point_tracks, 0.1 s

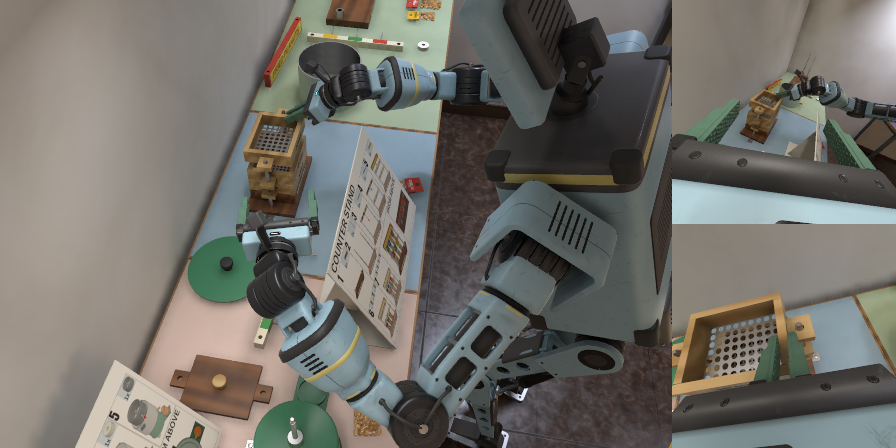R -116 -276 1543, -78 28 57, 18 -76 62, 12. L -104 -40 1091, -5 -69 72, 99 -11 -3, 110. Base. Camera 1220, -1 -63 -78
0: (325.9, 96.9, 1.475)
1: (288.5, 119.4, 1.533)
2: (291.3, 111.4, 1.553)
10: (276.4, 248.6, 1.004)
11: (313.3, 197.0, 1.089)
12: (242.1, 204.7, 1.093)
base: (0.000, 0.000, 0.000)

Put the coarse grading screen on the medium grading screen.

0: (326.5, 102.7, 1.490)
1: (289.8, 123.3, 1.551)
2: (291.6, 118.2, 1.564)
10: (276.4, 248.5, 1.004)
11: (313.3, 197.0, 1.089)
12: (242.1, 204.6, 1.093)
